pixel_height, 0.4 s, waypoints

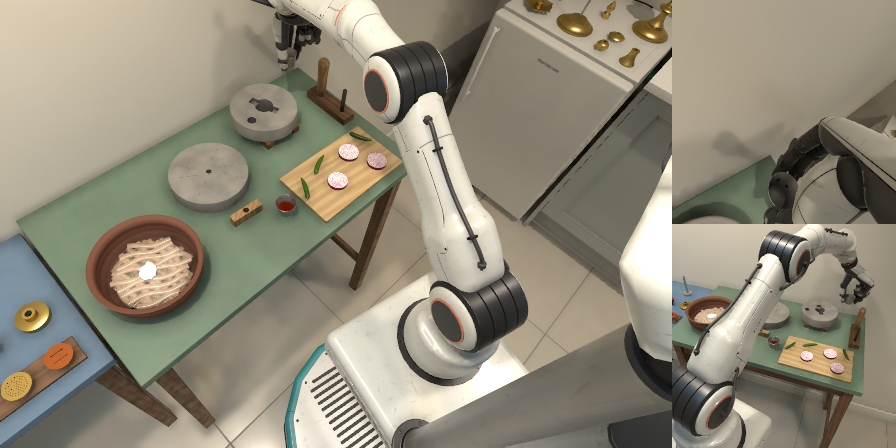R -45 753 990, -4 100 -4, 27 5 96, 34, tips 21 36 176, 34 91 178, 9 91 178, -14 59 84, -30 57 76. Base. Camera 886, 9 84 53, 99 -11 0

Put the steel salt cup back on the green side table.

R294048131499512511485t501506499i500496499m500499500r500500500l501500500 B500500500
